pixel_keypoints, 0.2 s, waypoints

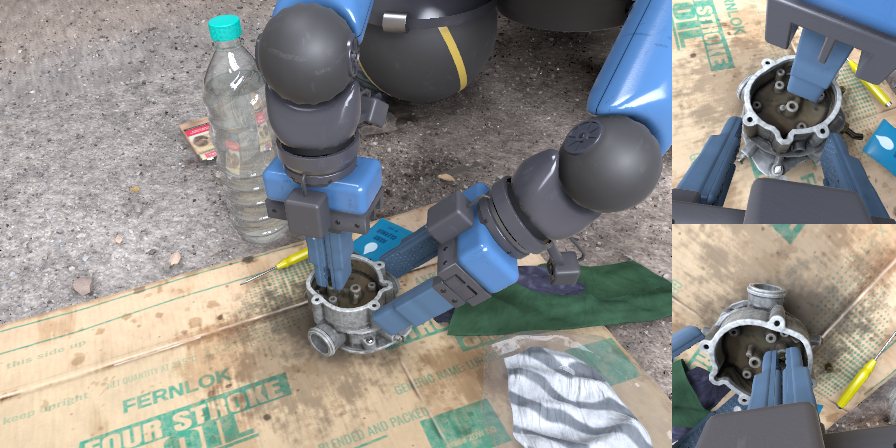R -3 45 632, 9 78 62, -93 -17 34, 6. L 56 63 618, -70 49 52, 14 -62 77, 66. Camera 491, -9 -78 -62

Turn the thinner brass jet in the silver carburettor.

R481415501503564510484573490 L661505499560555494554639506
